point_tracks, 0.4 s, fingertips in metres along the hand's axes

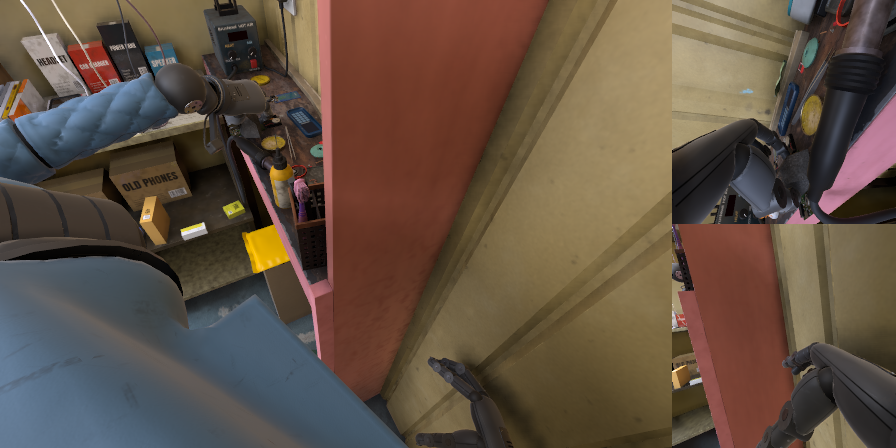R 161 299 527, -67 5 74, 33 -88 35, 96, tips 17 -13 122, 29 106 123, 6 107 125, -18 107 121. L -192 -232 698, -25 5 97, -85 46 -25, 24, tips 16 -17 123, 26 -71 125, 6 -44 68, -13 -40 60. Camera 1386, 0 -65 -76
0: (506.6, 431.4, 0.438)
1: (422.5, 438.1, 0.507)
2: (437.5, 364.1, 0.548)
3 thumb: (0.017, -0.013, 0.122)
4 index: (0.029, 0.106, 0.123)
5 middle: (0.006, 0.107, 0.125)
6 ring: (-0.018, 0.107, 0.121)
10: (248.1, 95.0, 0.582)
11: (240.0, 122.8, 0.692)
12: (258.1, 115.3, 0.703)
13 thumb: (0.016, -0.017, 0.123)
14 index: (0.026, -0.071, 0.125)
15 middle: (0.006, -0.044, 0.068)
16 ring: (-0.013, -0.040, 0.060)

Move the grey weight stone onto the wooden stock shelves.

0: (506.7, 431.5, 0.438)
1: (422.5, 438.1, 0.507)
2: (437.6, 364.2, 0.548)
10: (243.7, 83.3, 0.568)
11: (238.9, 112.2, 0.680)
12: (251.0, 107.1, 0.687)
13 thumb: (0.019, -0.036, 0.120)
14 index: (0.024, -0.053, 0.120)
15 middle: (0.006, -0.044, 0.065)
16 ring: (-0.013, -0.041, 0.058)
